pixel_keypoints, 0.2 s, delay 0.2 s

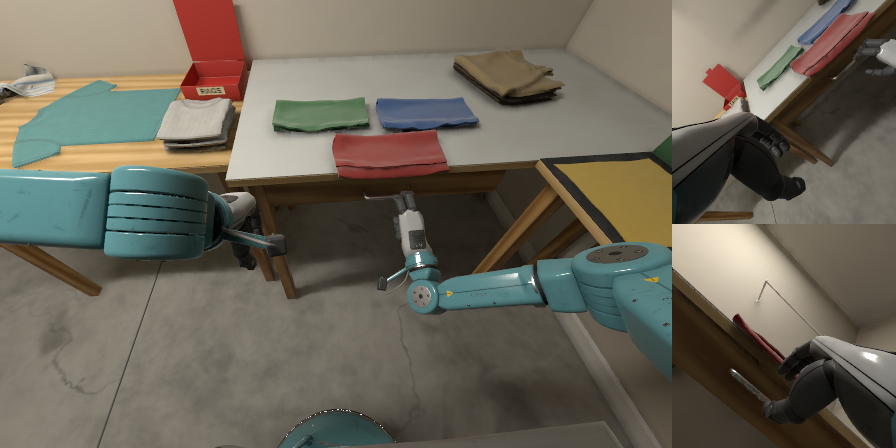R 151 -34 663, -8 -47 88, -4 -88 -47, 45, tips 15 17 125, 21 77 125, 4 77 125. L -135 37 435, 0 64 77, 9 77 -64, 44, tips 15 -17 124, 21 -76 125, 4 -77 125. Base. Head -5 52. Camera 1288, 0 -61 -79

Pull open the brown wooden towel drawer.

R572504542556485532558455539t500500500m500499501 L393452500413556504418511497t500500500m499500500 B500500500
